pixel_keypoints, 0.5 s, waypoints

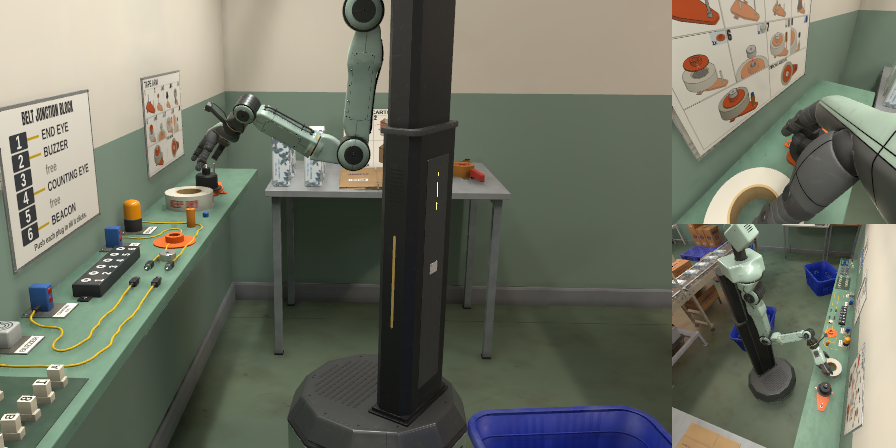R -435 -196 2104, -56 82 11, -23 -28 93, 111, tips 19 -9 148, 31 122 150, 9 121 150, -13 49 79. Base. Camera 533, 1 -96 -28

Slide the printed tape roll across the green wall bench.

R378379489359433486356421490t500495499i499504499m499504500r500500501 B500500500
